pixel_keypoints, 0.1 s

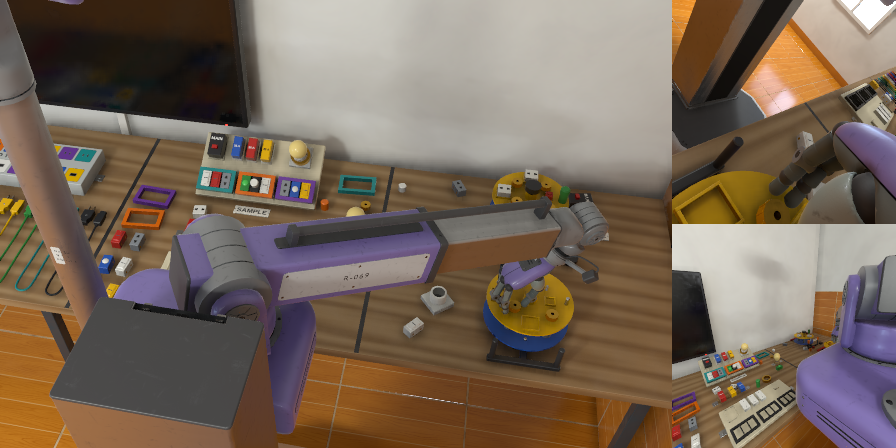R 368 164 1522, 0 69 72, -98 14 -13, 30, tips 14 25 122, 24 70 123, 6 70 123, -9 31 78, -18 32 70. Base. Camera 1312, 0 -69 -72

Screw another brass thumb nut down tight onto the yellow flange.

R687561500687616500667619501t501504500i500498500m500495500r500499499l500500500 B500500500
